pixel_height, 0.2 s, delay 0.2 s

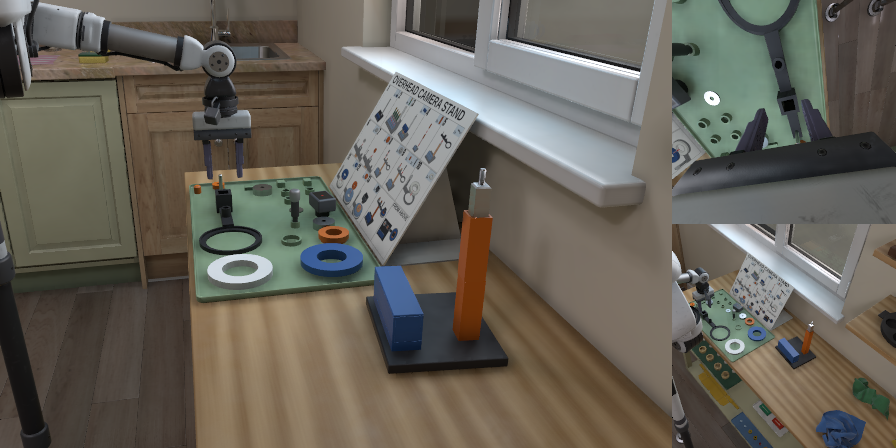R -222 400 1216, 0 100 -2, -98 0 -21, 48. Base. Camera 492, 0 39 92, 100 -1 0

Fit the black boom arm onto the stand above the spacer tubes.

R221177075502500500500 B500500500
